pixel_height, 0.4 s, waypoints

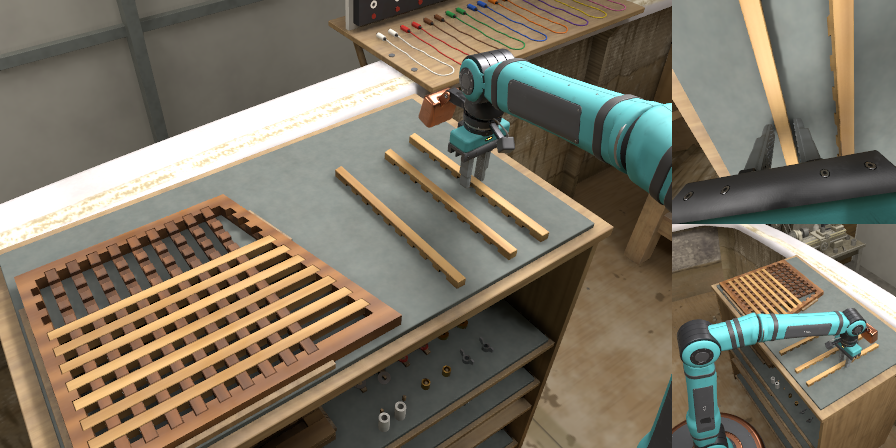R 257 753 957, 0 100 0, -84 0 -55, 28. Camera 788, -1 67 74, 100 2 0

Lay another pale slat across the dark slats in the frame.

R472176034500500500472
